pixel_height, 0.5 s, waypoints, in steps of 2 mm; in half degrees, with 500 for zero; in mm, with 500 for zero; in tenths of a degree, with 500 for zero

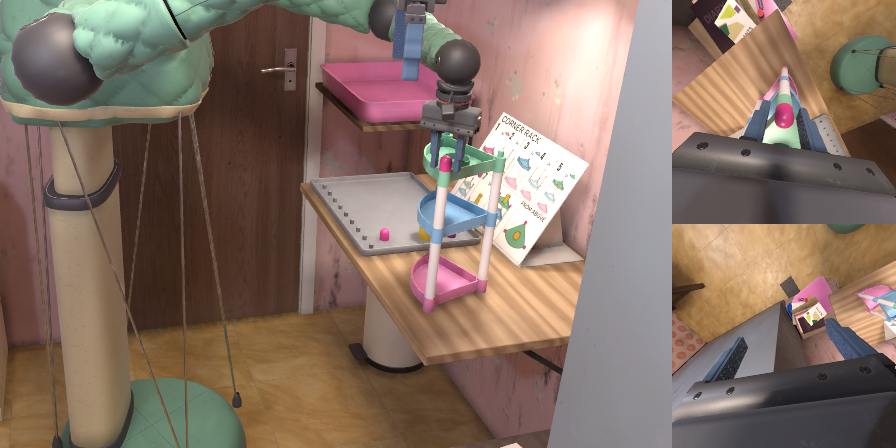R 106 249 1072, 0 100 0, -3 0 100, 110. L 253 565 1535, 0 100 0, -89 0 46, 38. Base. Camera 1712, 2 42 91, 100 -5 0

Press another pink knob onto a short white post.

R403058731500500500500 L452143590500499500500 B500500500
